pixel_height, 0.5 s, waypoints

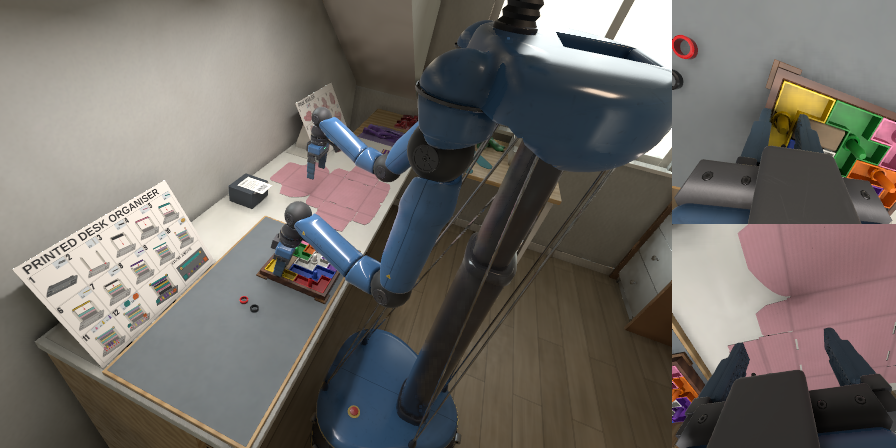R 9 729 1283, 0 100 0, 40 0 92, 94. L -75 812 800, -20 98 5, 23 0 97, 32. Base. Camera 869, 8 61 79, 99 -12 0

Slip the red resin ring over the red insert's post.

R315169139 L271266086499500494507 B500500500
